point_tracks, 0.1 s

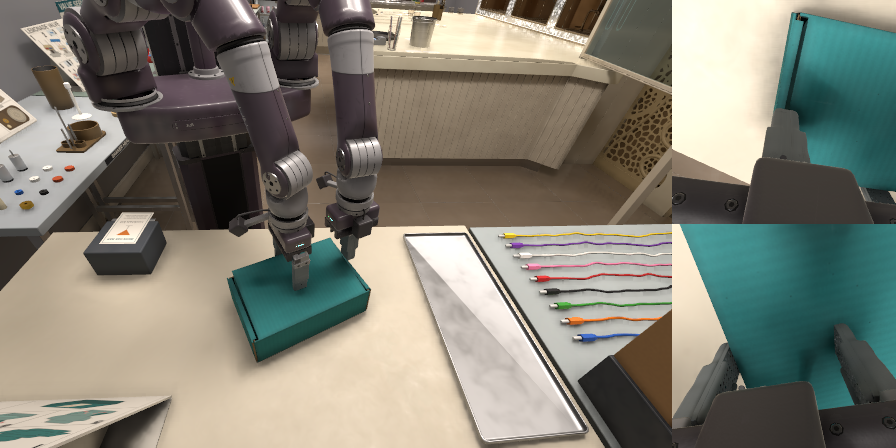R -94 88 639, -7 75 66, 49 60 -63, 85. L 26 59 663, -6 76 64, -86 28 -42, 0. Base. Camera 581, 6 -77 -64
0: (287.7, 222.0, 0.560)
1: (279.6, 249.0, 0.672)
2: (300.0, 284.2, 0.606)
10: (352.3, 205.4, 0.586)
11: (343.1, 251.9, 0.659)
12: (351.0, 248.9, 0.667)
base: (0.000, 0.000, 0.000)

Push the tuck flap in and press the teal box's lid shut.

0: (288.5, 228.6, 0.563)
1: (278.6, 250.9, 0.676)
2: (298.0, 286.6, 0.619)
10: (353.3, 206.6, 0.586)
11: (343.8, 253.0, 0.659)
12: (351.9, 249.9, 0.667)
